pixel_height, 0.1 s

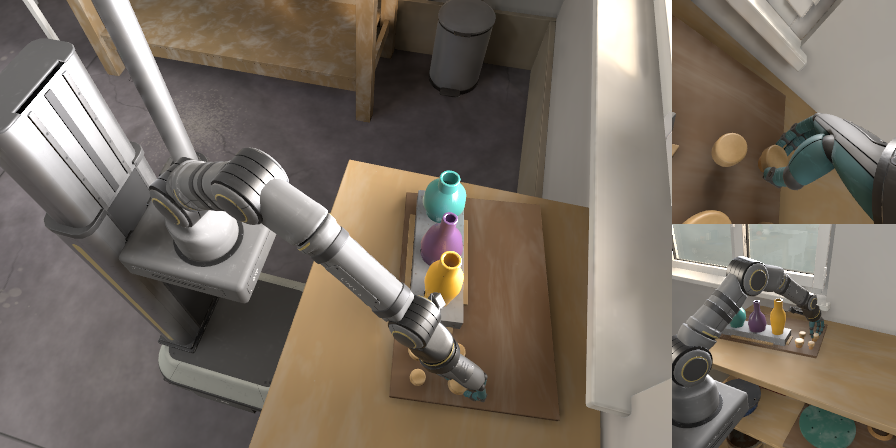R 188 880 208, 0 100 0, 84 0 -54, 28, tips 13 18 104, 18 58 106, 4 58 106. Base. Camera 925, -3 85 53, 100 4 0

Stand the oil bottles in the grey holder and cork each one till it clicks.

R460368075500500500485t501514497i499490498m500495499 B500500500
